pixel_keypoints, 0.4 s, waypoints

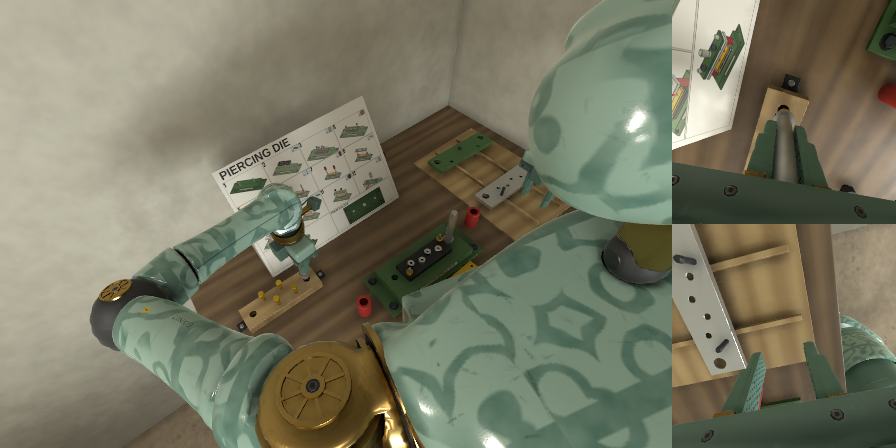R 477 -67 846, 11 60 79, 57 61 -55, 42. L -80 92 815, 12 60 79, 63 57 -53, 17. Base. Camera 779, -12 -60 -79

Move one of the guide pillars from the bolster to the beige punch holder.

R715401500686446500708468500 L455519515468567519464559508
